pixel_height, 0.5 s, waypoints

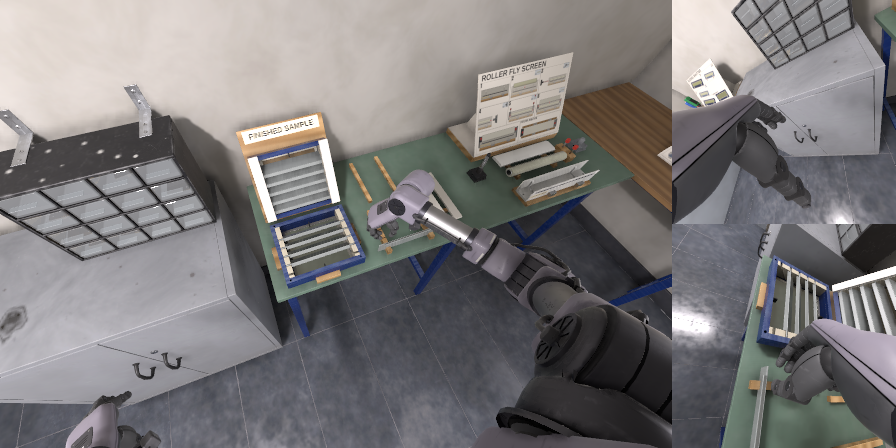R 151 784 452, 28 96 0, -96 28 8, 19, tips 15 30 124, 22 64 126, 5 63 125, -11 40 66, -27 37 60. L -378 670 -27, 0 100 0, 74 0 -67, 96, tips 15 12 123, 26 -105 124, 5 -106 125, -16 -106 122, -40 -102 103. Base. Head -48 58. Camera 887, 0 85 53, 100 0 0

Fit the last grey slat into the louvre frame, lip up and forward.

R399230099505561515501t500499500i500501499m500500500r500500500l500500500 L135423217500500500500 B501500500 E501500
